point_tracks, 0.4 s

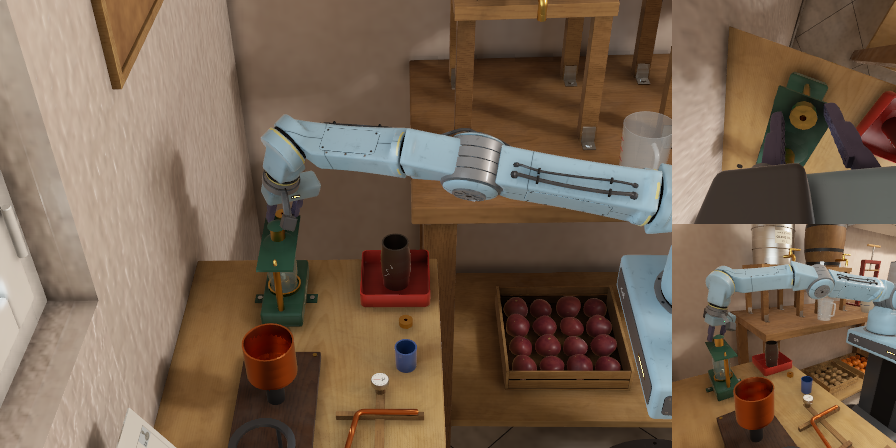R -120 -17 1723, -20 64 74, 89 -20 41, 40. Camera 1224, -6 -78 -62
0: (282.0, 170.7, 1.634)
1: (257.6, 217.0, 1.711)
2: (286.7, 210.9, 1.735)

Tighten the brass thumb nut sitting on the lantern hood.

0: (286.4, 170.2, 1.637)
1: (270.8, 227.2, 1.696)
2: (283.8, 208.6, 1.740)
